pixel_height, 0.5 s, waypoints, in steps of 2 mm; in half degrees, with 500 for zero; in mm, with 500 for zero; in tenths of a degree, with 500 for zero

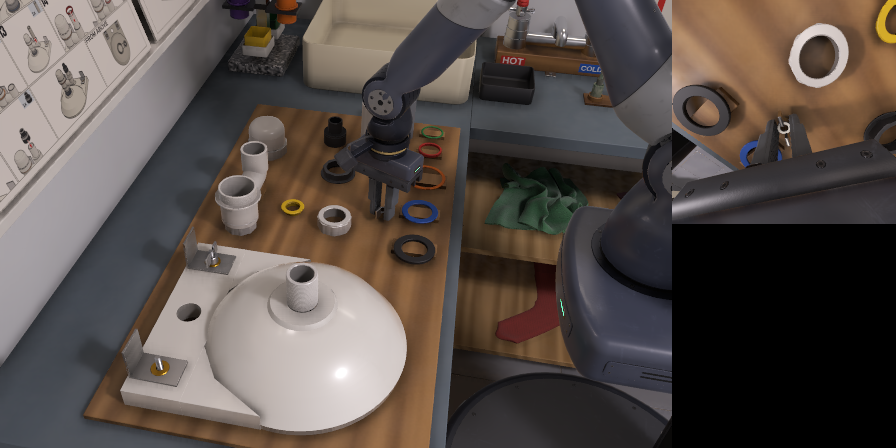R 91 704 865, 0 100 0, -81 0 58, 17. Base. Camera 1494, 1 65 76, 100 -2 0

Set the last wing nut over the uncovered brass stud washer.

R335208432499465501494 B500500500
